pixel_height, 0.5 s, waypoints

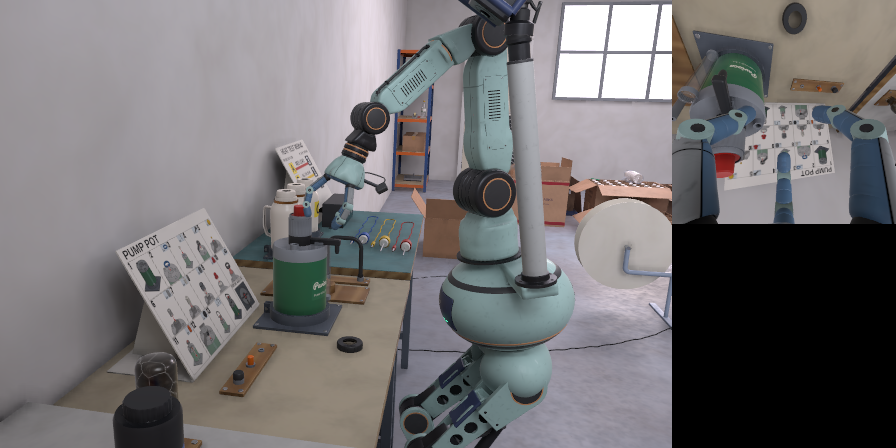R -15 297 1270, -37 91 -16, -46 -33 -82, 73, tips 0 -44 146, 38 22 146, -39 22 147. Base. Camera 582, 0 24 97, 100 -2 0

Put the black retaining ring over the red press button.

R341278158519432501501t500500501i500500500m500500500 B500500500
